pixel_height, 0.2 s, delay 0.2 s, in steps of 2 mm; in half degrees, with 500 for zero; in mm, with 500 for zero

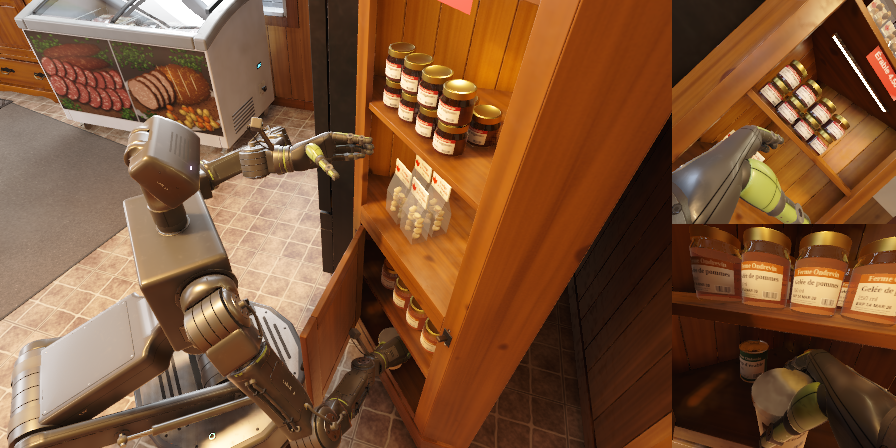R 167 1177 688, 8 79 61, 92 -30 27, 91, tips 14 -6 125, 20 103 125, 3 98 126, -13 96 121, -28 96 107. L 27 490 717, 78 -3 -63, -62 17 -77, 96, tips 15 12 123, 21 -106 124, 4 -106 125, -13 -107 122, -28 -104 102. Camera 1429, -1 69 73, 100 1 0

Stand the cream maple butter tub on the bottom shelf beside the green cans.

R400331121502517501484t501519503i497486503m503489499r500501500l500501500 L350157470500500500500
